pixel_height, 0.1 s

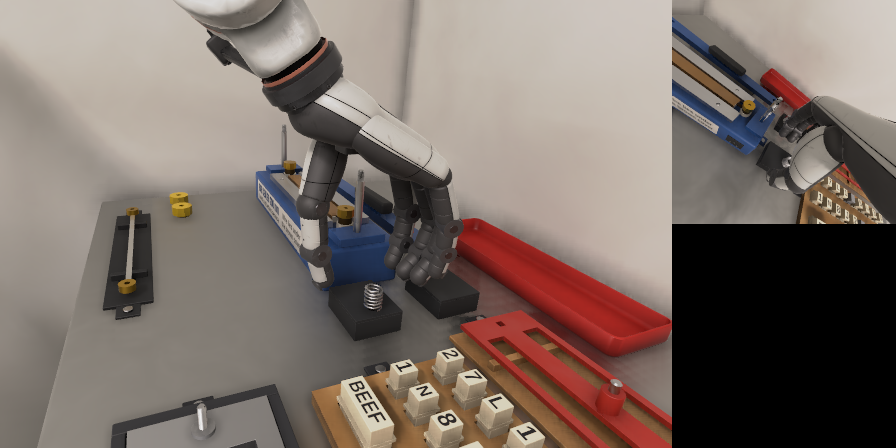R 38 206 402, 0 100 0, 90 0 44, 69, tips 21 21 177, 30 111 179, 6 111 178, -18 112 173, -39 114 155. Base. Camera 266, 2 38 93, 100 -5 0

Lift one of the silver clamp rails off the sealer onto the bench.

R366217111500500500501t500500500i500501500m500499500r500500500l500500500 B500500500
